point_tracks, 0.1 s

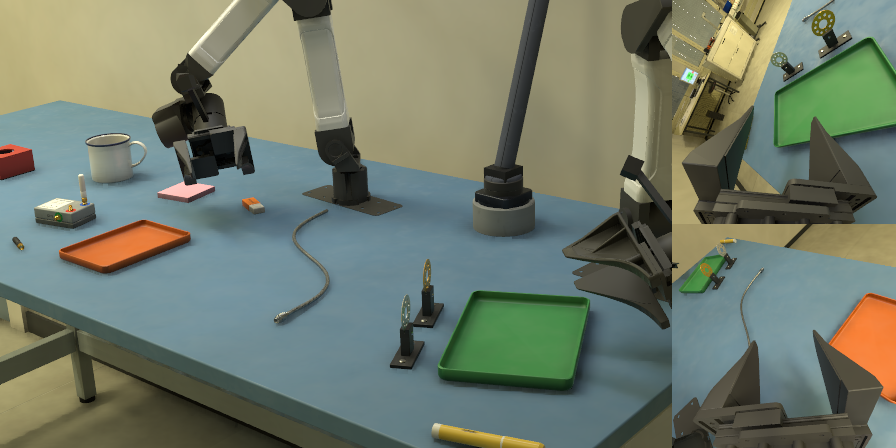R -198 -93 1820, 17 75 -64, -98 19 -4, 72. L 294 51 1360, -90 43 10, 34 53 78, 75. Camera 634, -6 -94 -34
0: (206.1, 114.7, 1.897)
1: (240.8, 160.3, 1.822)
2: (185.0, 170.8, 1.818)
10: (669.3, 222.7, 1.347)
11: (584.3, 284.3, 1.396)
12: (570.6, 245.2, 1.323)

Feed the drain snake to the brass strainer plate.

0: (204.6, 113.4, 1.877)
1: (244.0, 162.4, 1.814)
2: (190.0, 171.6, 1.800)
10: (662.3, 219.8, 1.348)
11: (581.6, 285.7, 1.398)
12: (560.6, 241.1, 1.333)
